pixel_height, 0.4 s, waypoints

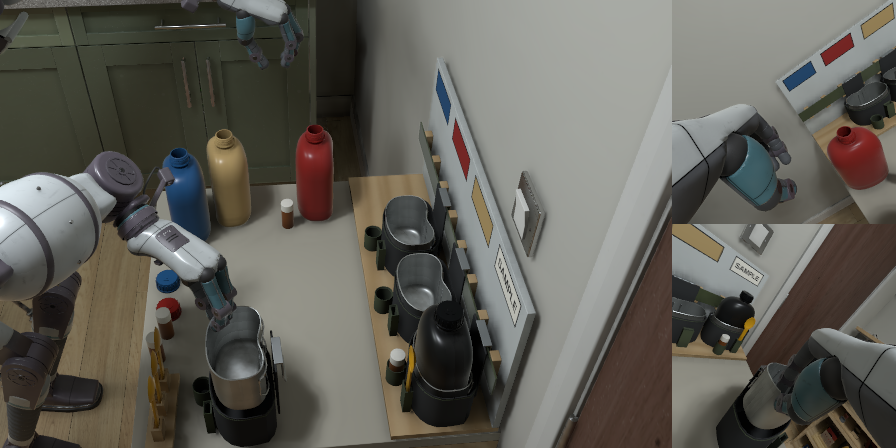R -172 915 724, 26 94 -23, 74 -35 -57, 0, tips 22 48 153, 29 68 154, 5 69 154. L -113 819 1292, 16 99 2, -99 16 -7, 23, tips 21 -36 153, 29 -80 155, 5 -80 155. Base. Camera 1102, 1 70 71, 100 -1 0

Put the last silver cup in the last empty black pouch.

R217321165497495501499t502519493i499487494m500494497 L273058283t500500500i500499500m500500500
